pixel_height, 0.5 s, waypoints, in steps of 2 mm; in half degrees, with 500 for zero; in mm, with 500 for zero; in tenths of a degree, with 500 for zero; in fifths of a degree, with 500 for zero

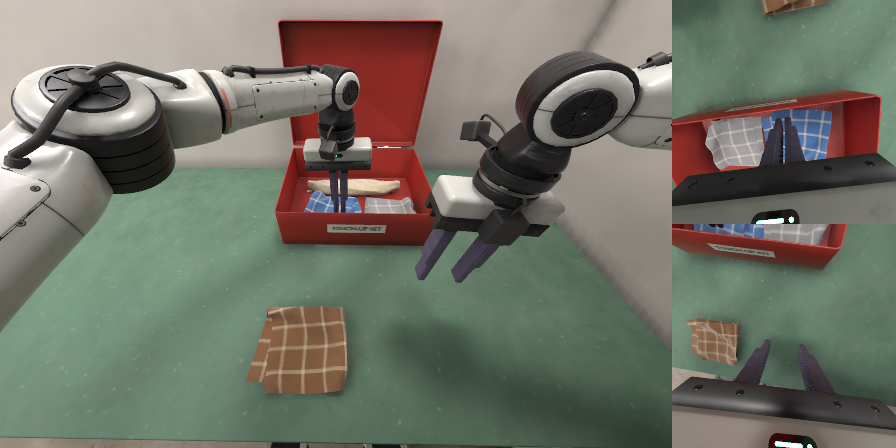R 169 326 211, -9 100 0, 100 9 -2, 51. L 9 380 424, 4 100 -1, -100 4 2, 5. Base. Head 0 46. Camera 1279, 0 72 70, 100 0 0

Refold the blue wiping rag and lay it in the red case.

R440270477 L343229416500500500503 B500500500
